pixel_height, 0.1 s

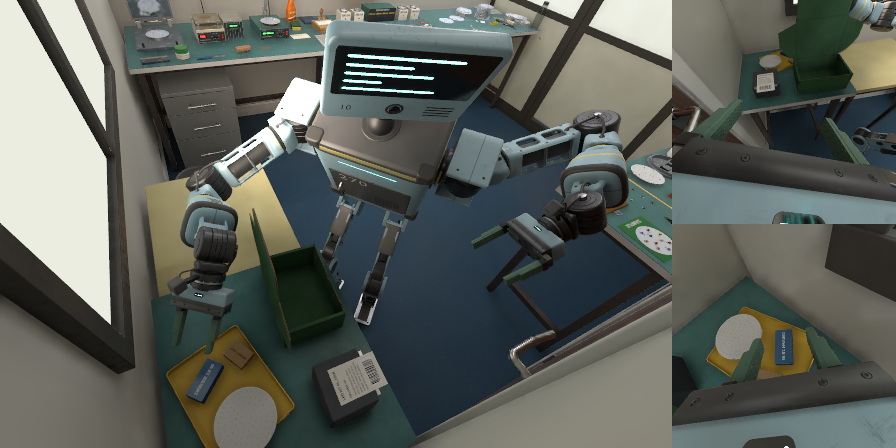R -237 684 244, -16 65 -75, -98 -2 19, 59. L 387 542 392, -83 49 -29, -17 28 95, 110. Base. Camera 828, 7 75 65, 100 -9 0

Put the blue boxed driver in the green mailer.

R199357098500500500500 L492259286
